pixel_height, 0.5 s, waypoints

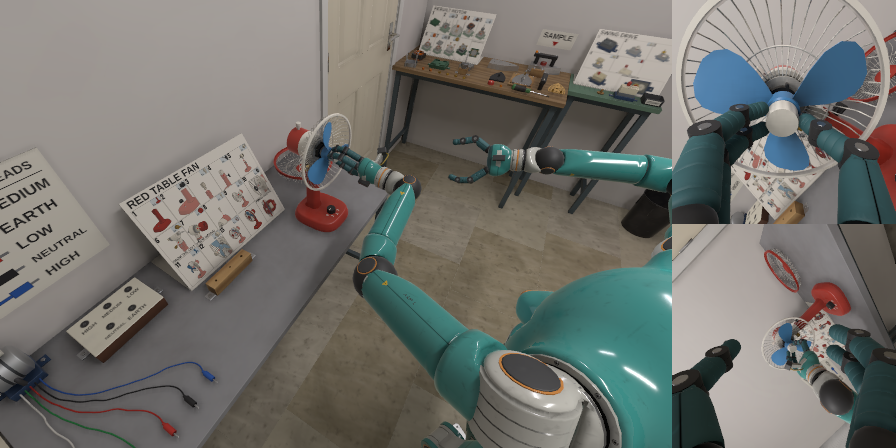R 377 536 805, -88 28 39, -7 74 -67, 90, tips 0 -54 145, 12 53 146, -12 53 147. L 14 526 790, -81 0 59, 29 87 40, 29, tips 0 23 146, 12 -23 147, -12 -22 147. Base. Camera 796, 2 71 70, 100 -2 0

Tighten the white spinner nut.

R455159260500500500501t500500500i500500500m500500500 L336157270502500499481t500477491i500517495m500517494 B500500500
